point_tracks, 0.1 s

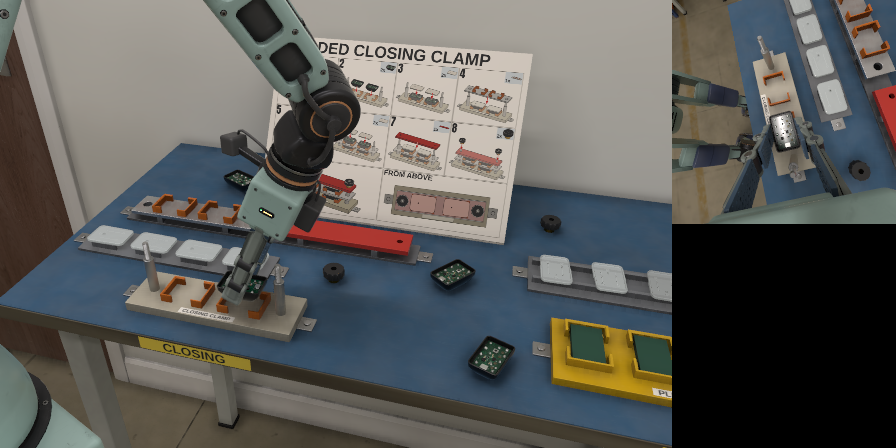R -122 71 786, -39 71 59, 27 -52 81, 37. Base. Camera 549, 0 -84 -54
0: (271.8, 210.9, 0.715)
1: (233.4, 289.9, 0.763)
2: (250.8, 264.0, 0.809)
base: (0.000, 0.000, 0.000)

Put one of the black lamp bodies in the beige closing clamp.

0: (271.9, 211.5, 0.716)
1: (234.6, 288.8, 0.767)
2: (250.0, 265.9, 0.808)
